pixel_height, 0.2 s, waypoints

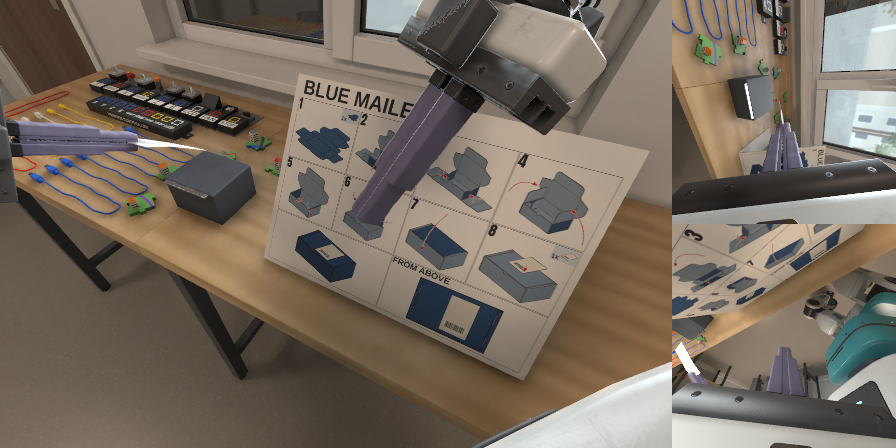R 32 193 210, -49 85 -19, 36 0 -93, 0. L -286 231 383, 55 46 70, 15 -88 46, 0. Base. Camera 443, 0 71 70, 100 0 0

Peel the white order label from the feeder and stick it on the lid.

R371207249 L122154220486488502499 B500500500
